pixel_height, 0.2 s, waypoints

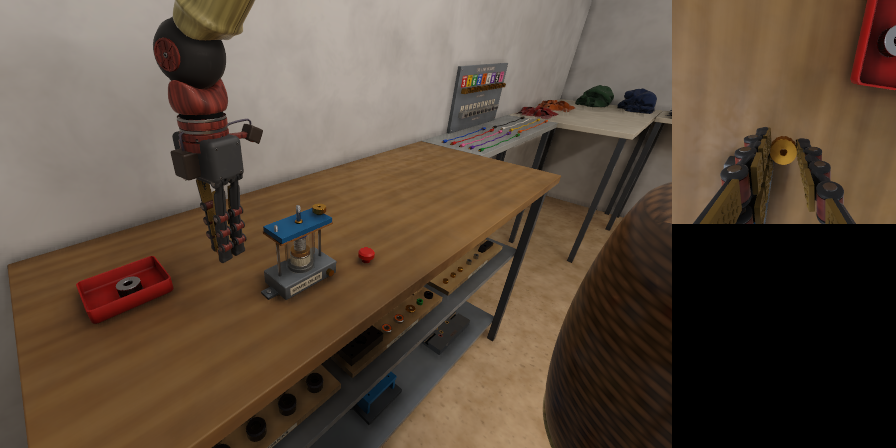R -181 295 461, -1 100 1, -81 -1 59, 24. Camera 409, 1 49 87, 100 -1 0

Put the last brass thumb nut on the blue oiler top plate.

R230226142500448499486
